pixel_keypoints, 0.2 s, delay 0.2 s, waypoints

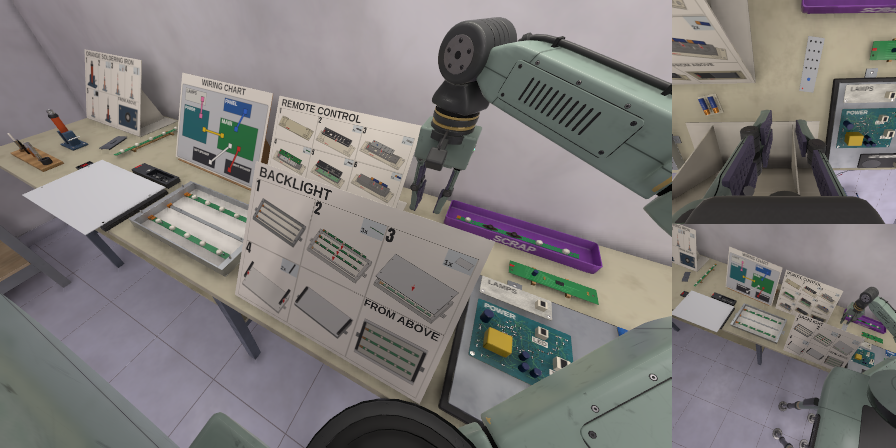R 179 -46 508, 0 72 70, 86 36 -36, 30. Base. Camera 527, 0 -72 -70

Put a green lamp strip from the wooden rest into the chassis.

R609378502578457501604470501 B500504500
